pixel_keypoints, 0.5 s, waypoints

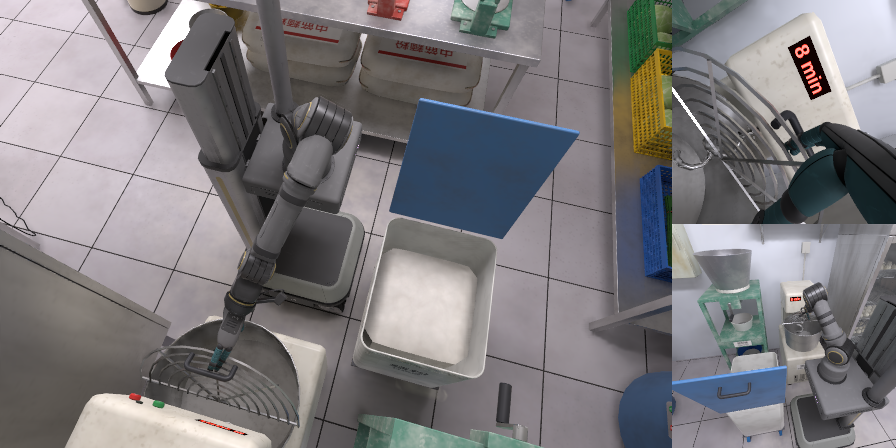R -247 272 896, -37 56 74, -25 71 -66, 81, tips 12 -10 103, 18 89 104, 6 92 105. Camera 1840, 1 -42 -91

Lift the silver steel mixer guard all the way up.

R377704427384691441364762445t500500500i500501499m499501499
